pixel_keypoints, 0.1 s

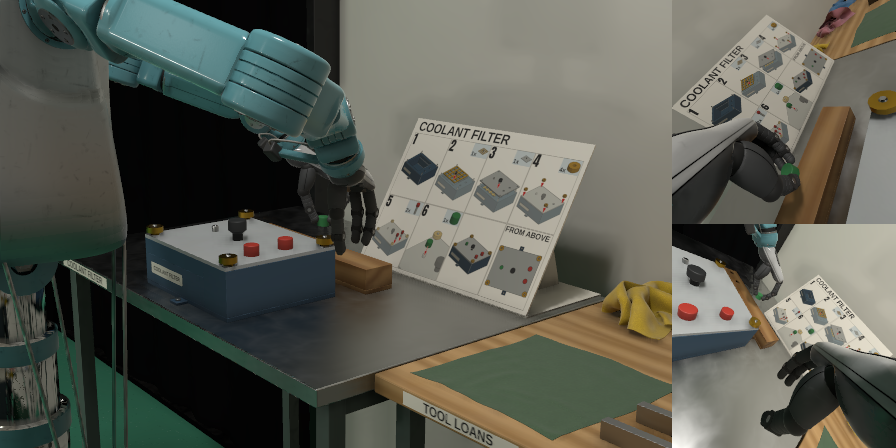R 22 24 1416, 0 97 24, 47 -21 86, 49, tips 16 15 124, 23 79 125, 6 79 125. L -24 -15 1743, 0 97 24, -99 3 -13, 14, tips 16 -33 124, 23 -61 124, 6 -63 125. Base. Camera 511, 0 -97 -24

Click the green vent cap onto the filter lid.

R514404500504530501523515499t501500500i500500500m500500500 L483377497477474498488474497t499490497i499503499m500507497 B500500500
